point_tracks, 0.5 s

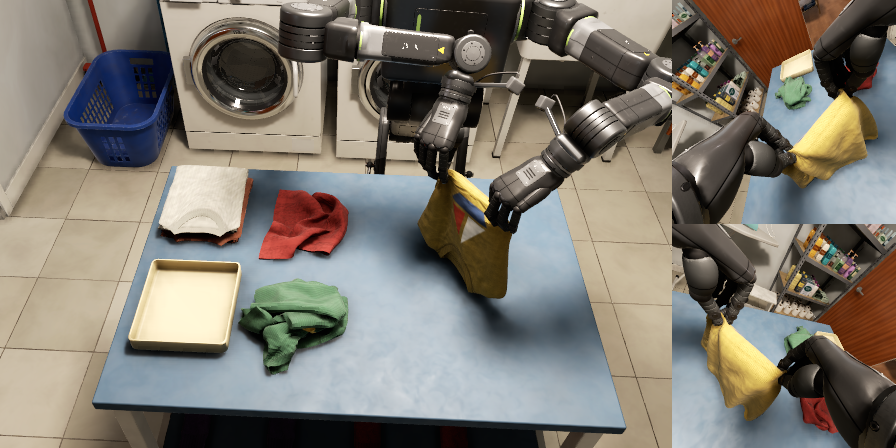R 208 -99 1201, 7 73 68, -57 59 -57, 0, tips 12 48 123, 23 58 127, 2 53 128, -12 47 122, -27 49 109. L 297 -16 1123, -6 61 79, 93 -25 26, 0, tips 20 -39 125, 22 -55 127, 5 -52 124, -13 -47 121, -28 -49 109. Base. Camera 1034, 2 -69 -73
0: (446.4, 118.9, 1.119)
1: (445.6, 168.6, 1.206)
2: (440.7, 174.2, 1.195)
3: (0.012, 0.048, 0.123)
4: (0.023, 0.058, 0.127)
5: (0.002, 0.053, 0.128)
6: (-0.012, 0.047, 0.122)
7: (-0.027, 0.049, 0.109)
10: (518.7, 168.7, 1.029)
11: (504.3, 212.6, 1.126)
12: (494.8, 215.3, 1.121)
13: (0.020, -0.039, 0.125)
14: (0.022, -0.055, 0.127)
15: (0.005, -0.052, 0.124)
16: (-0.013, -0.047, 0.121)
17: (-0.028, -0.049, 0.109)
base: (0.000, 0.000, 0.000)

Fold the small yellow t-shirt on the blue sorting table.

0: (458.3, 126.3, 1.159)
1: (456.8, 173.8, 1.246)
2: (452.1, 179.3, 1.235)
3: (0.022, 0.088, 0.096)
4: (0.019, 0.029, 0.112)
5: (0.005, 0.034, 0.118)
10: (528.7, 175.4, 1.069)
11: (514.0, 217.2, 1.167)
12: (504.7, 219.8, 1.162)
13: (0.022, -0.085, 0.095)
14: (0.018, -0.022, 0.109)
15: (0.005, -0.041, 0.118)
16: (-0.013, -0.046, 0.121)
